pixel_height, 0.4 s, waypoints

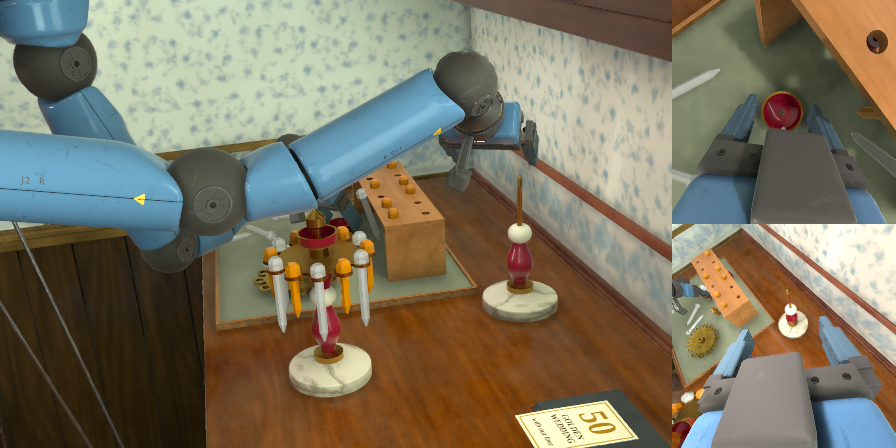R 197 326 1076, 29 61 74, 93 0 -36, 94. L -39 602 1581, 38 82 43, 76 -1 -65, 73. Base. Camera 637, -3 36 93, 100 8 0

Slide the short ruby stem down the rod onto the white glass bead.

R494151311500501501500 L340219035501501500469 B500500500
